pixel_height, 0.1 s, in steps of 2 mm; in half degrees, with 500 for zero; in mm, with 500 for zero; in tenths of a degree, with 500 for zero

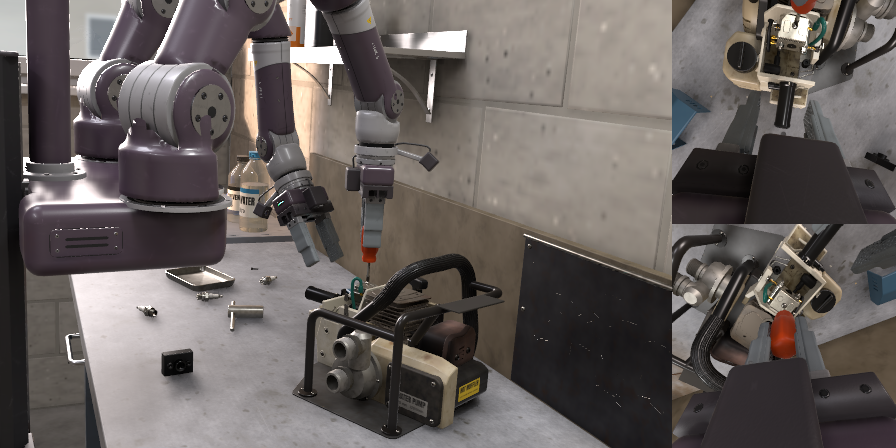R 72 266 1214, 0 100 -1, -9 1 100, 25. L -5 318 1285, 42 82 -40, -68 0 -73, 50. Base. Camera 1394, 1 20 98, 100 -5 0

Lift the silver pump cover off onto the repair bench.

R369239562500446500475 L322255538 B500500500
